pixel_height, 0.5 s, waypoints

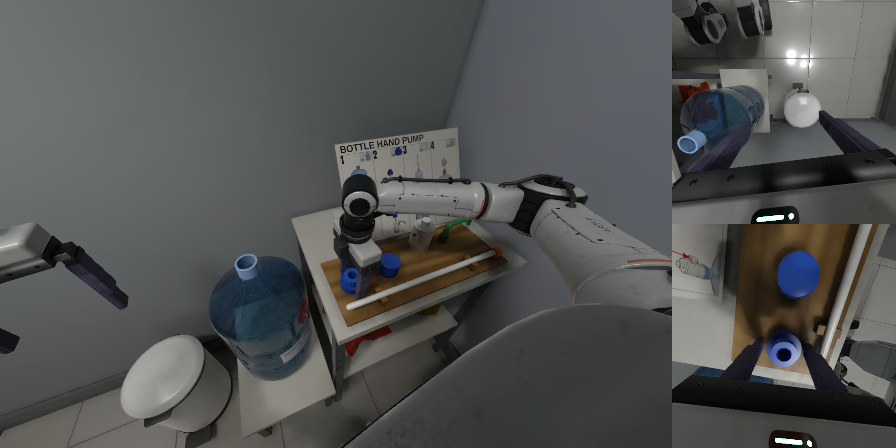R 41 484 333, 0 100 0, 42 0 -91, 75. L -431 352 169, 0 100 0, -87 0 -50, 128. Base. Head -30 41. Camera 507, 0 66 75, 100 0 0

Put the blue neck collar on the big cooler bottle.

R351279028500498500477 B500500500 E500500
